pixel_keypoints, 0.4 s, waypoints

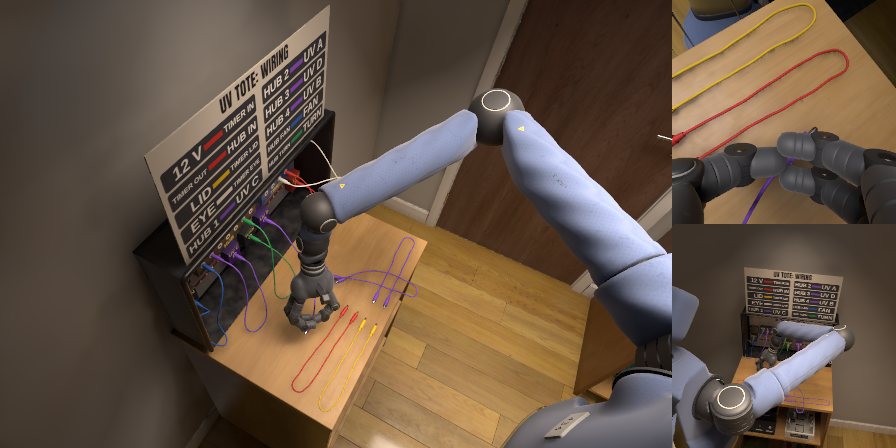R -64 262 1148, -4 86 52, -92 17 -35, 0, tips 0 -10 158, 15 4 159, -15 7 160. Base. Camera 1132, 7 -61 -79

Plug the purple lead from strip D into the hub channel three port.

R479572448476623458468622460t500503498i500500500m500498499 B500500500
